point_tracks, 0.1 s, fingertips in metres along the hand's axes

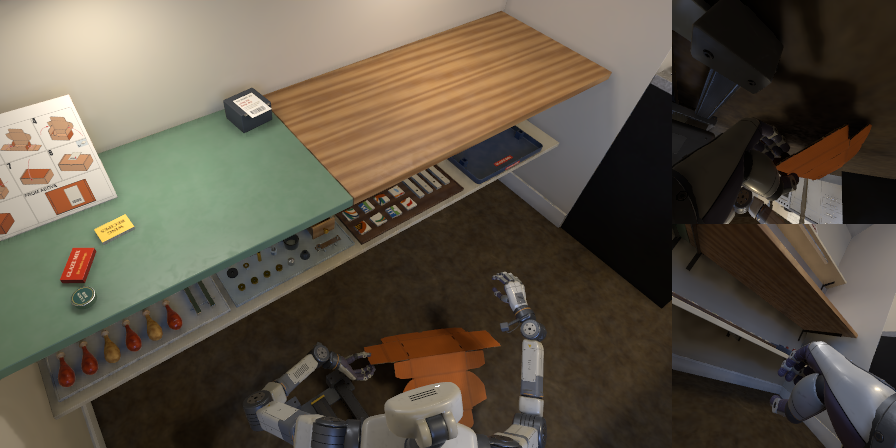R 601 226 1764, -32 -21 92, -1 -97 -22, 30, tips 15 24 124, 21 69 125, 4 69 125, -13 70 122, -28 71 109. L 130 537 1834, 93 -27 24, -20 -94 -28, 34, tips 15 -22 124, 21 -71 125, 4 -72 125, -12 -71 122, -28 -72 109. Base. Camera 1873, 3 -64 -77
0: (516.3, 294.2, 1.653)
1: (494.2, 289.4, 1.769)
2: (495.1, 276.8, 1.758)
3 thumb: (0.015, 0.024, 0.124)
4 index: (0.021, 0.069, 0.125)
5 middle: (0.004, 0.069, 0.125)
6 ring: (-0.013, 0.070, 0.122)
7 little: (-0.028, 0.071, 0.109)
10: (339.6, 370.5, 1.806)
11: (366.9, 354.1, 1.827)
12: (369.4, 366.0, 1.842)
13 thumb: (0.015, -0.022, 0.124)
14 index: (0.021, -0.071, 0.125)
15 middle: (0.004, -0.072, 0.125)
16 ring: (-0.012, -0.071, 0.122)
17 little: (-0.028, -0.072, 0.109)
base: (0.000, 0.000, 0.000)

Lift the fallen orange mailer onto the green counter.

7 little: (-0.028, 0.072, 0.109)
10: (342.4, 368.9, 1.817)
11: (369.7, 353.3, 1.839)
12: (371.8, 363.6, 1.852)
13 thumb: (0.015, -0.026, 0.124)
14 index: (0.021, -0.067, 0.125)
15 middle: (0.004, -0.068, 0.125)
16 ring: (-0.012, -0.066, 0.122)
17 little: (-0.028, -0.067, 0.109)
